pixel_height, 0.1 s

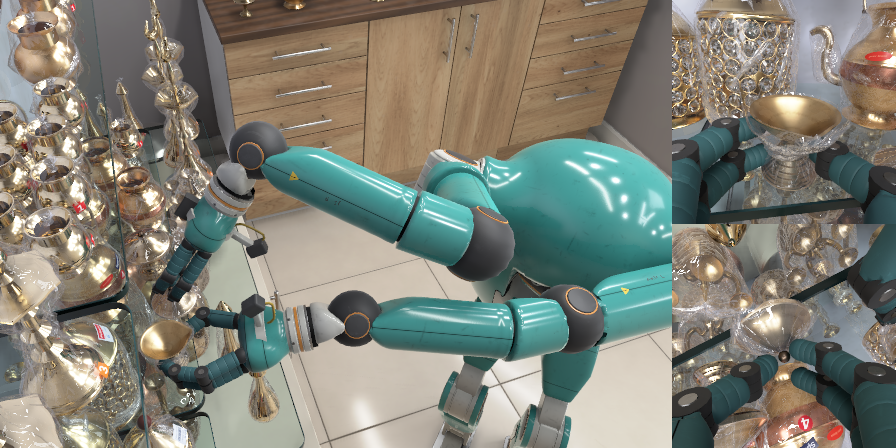R -230 633 524, -57 78 -26, 4 -29 -96, 8, tips 0 -13 146, 12 12 147, -12 12 146. L -207 645 417, -98 9 -17, -17 0 98, 21, tips 0 20 145, 12 -20 146, -12 -16 145. Camera 670, 0 70 71, 100 0 0

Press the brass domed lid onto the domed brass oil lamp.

R169282037500500500492t500505500i500494499m500496500 L172353025500500500485t500489496i500512496m500505499
